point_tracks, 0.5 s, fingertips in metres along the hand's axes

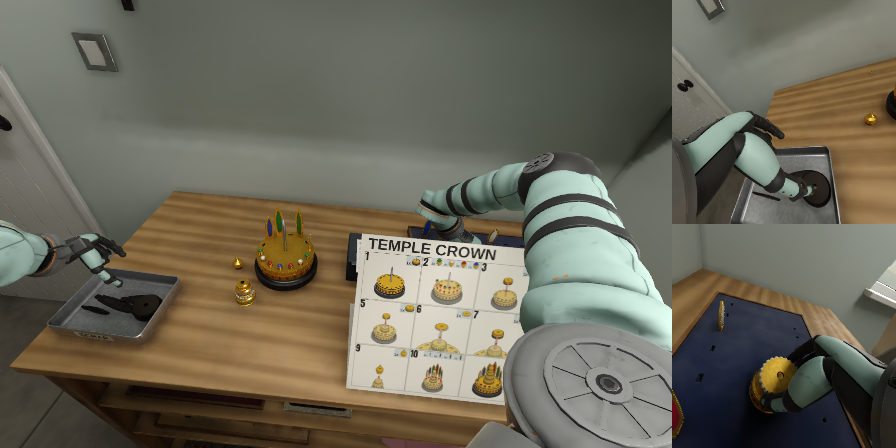R 347 82 783, 16 53 83, 82 40 -41, 26, tips 14 12 104, 13 63 105, 5 37 55. L -421 83 561, 29 63 72, 42 60 -68, 46, tips 13 1 104, 13 -80 105, 5 -37 62. Base. Head -35 35. Camera 593, 5 -77 -63
0: (473.4, 230.9, 0.683)
1: (454.5, 249.5, 0.792)
2: (471.5, 257.0, 0.773)
3 thumb: (0.014, 0.012, 0.104)
4 index: (0.013, 0.063, 0.105)
5 middle: (0.005, 0.037, 0.055)
10: (57.2, 227.7, 0.474)
11: (116.3, 278.2, 0.538)
12: (119.5, 254.4, 0.583)
13 thumb: (0.013, 0.001, 0.104)
14 index: (0.013, -0.080, 0.105)
15 middle: (0.005, -0.037, 0.062)
base: (0.000, 0.000, 0.000)
head: (-0.612, 0.611)

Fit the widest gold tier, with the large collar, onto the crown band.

0: (473.3, 231.2, 0.683)
1: (451.6, 248.5, 0.796)
2: (474.4, 258.5, 0.771)
3 thumb: (0.014, -0.001, 0.104)
4 index: (0.013, 0.078, 0.105)
5 middle: (0.005, 0.037, 0.058)
10: (57.3, 227.7, 0.474)
11: (116.4, 278.2, 0.538)
12: (119.6, 254.3, 0.584)
